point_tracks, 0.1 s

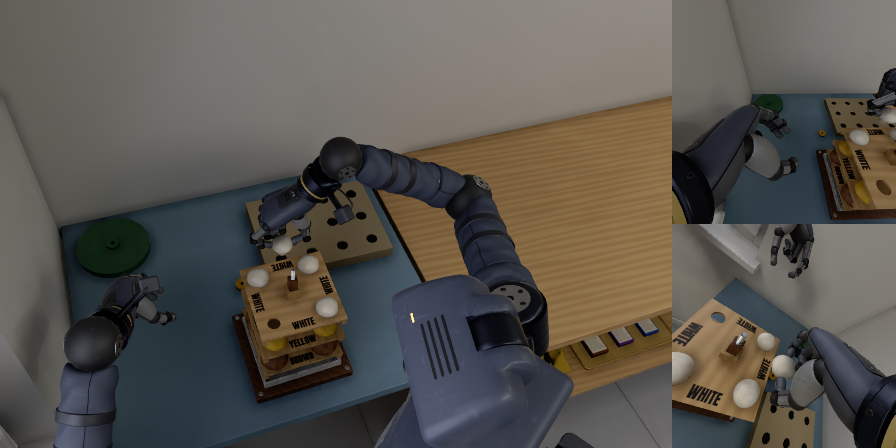R -102 41 1204, -7 64 77, -97 15 -21, 20, tips 17 23 107, 17 70 107, 6 45 63, -10 43 56, -22 41 51. L -292 134 1076, 42 27 87, 59 65 -49, 40, tips 15 -19 124, 24 -74 126, 6 -74 125, -10 -40 66, -21 -39 60. Base. Camera 1199, 7 -64 -77
0: (280.6, 202.5, 1.112)
1: (290.9, 243.2, 1.208)
2: (270.1, 246.6, 1.200)
3: (0.017, 0.023, 0.107)
4: (0.017, 0.070, 0.107)
5: (0.006, 0.045, 0.063)
6: (-0.010, 0.043, 0.056)
7: (-0.022, 0.041, 0.051)
10: (108.0, 290.2, 0.972)
11: (168.4, 316.0, 1.061)
12: (152.1, 290.6, 1.090)
13: (0.015, -0.019, 0.124)
14: (0.024, -0.074, 0.126)
15: (0.006, -0.074, 0.125)
16: (-0.010, -0.040, 0.066)
17: (-0.021, -0.039, 0.060)
base: (0.000, 0.000, 0.000)

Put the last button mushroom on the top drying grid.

0: (277.6, 214.2, 1.063)
1: (284.5, 256.2, 1.158)
2: (271.1, 259.2, 1.152)
3: (0.017, 0.028, 0.105)
4: (0.018, 0.063, 0.106)
7: (-0.021, 0.041, 0.052)
10: (108.0, 290.3, 0.972)
11: (168.4, 316.0, 1.061)
12: (152.1, 290.6, 1.090)
17: (-0.021, -0.039, 0.059)
